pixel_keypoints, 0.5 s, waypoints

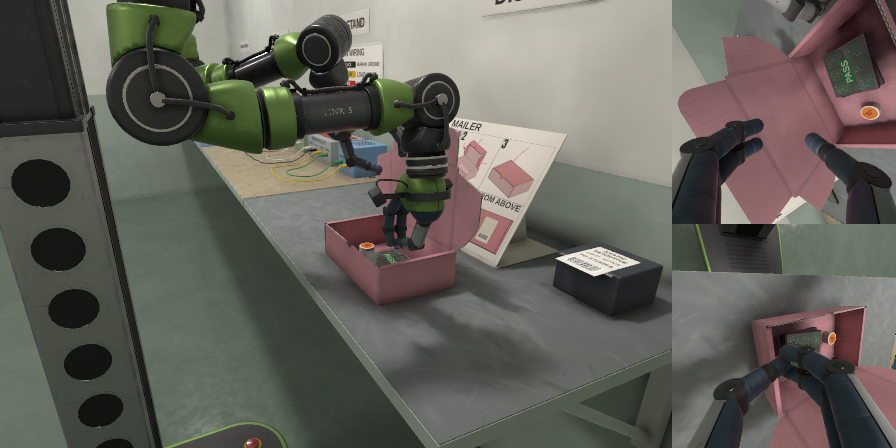R 106 29 725, -19 65 73, -35 -74 57, 0, tips 0 -2 144, 12 4 145, -12 3 146. L 98 -126 813, 73 59 34, -67 52 53, 45, tips 0 32 145, 12 -30 146, -12 -30 146. Base. Camera 403, -2 -94 -35

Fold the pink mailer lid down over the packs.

R585449500t500499500i500502500m500499499 L505312486542388491565342512t500500500i500500500m500500500 B500500500
